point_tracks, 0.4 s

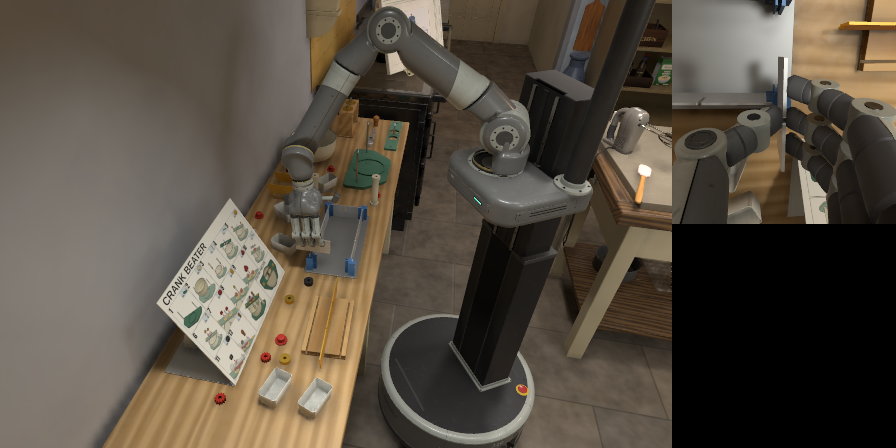R -72 45 1439, 12 86 49, -20 50 -84, 0, tips 0 -12 175, 30 8 178, 0 9 178, -30 9 178. Base. Camera 1036, 1 -79 -61
0: (305.7, 203.0, 1.380)
1: (312.2, 236.0, 1.447)
2: (310.7, 239.5, 1.430)
3: (0.000, -0.012, 0.175)
4: (0.030, 0.008, 0.178)
5: (0.000, 0.009, 0.178)
6: (-0.030, 0.009, 0.178)
base: (0.000, 0.000, 0.000)

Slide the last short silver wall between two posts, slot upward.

0: (324.3, 205.7, 1.375)
1: (329.3, 238.9, 1.442)
2: (327.9, 242.3, 1.425)
3: (0.000, 0.009, 0.164)
4: (0.030, -0.003, 0.173)
5: (0.000, -0.002, 0.173)
6: (-0.030, -0.003, 0.173)
